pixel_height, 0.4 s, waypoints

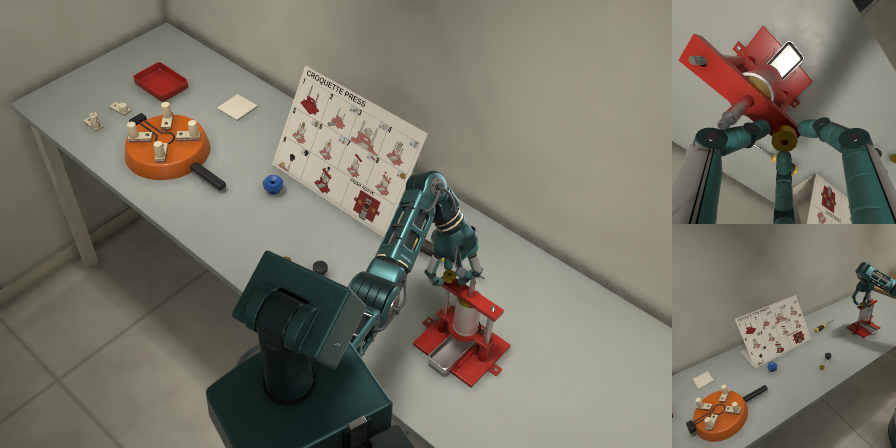R 229 1324 1078, 1 100 1, -88 0 48, 37, tips 0 -27 152, 23 14 152, -23 13 152. Base. Camera 1537, -1 73 68, 100 1 0

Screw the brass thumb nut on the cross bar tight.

R449273214499454500496t500501500i499500500m500499500 B500500500
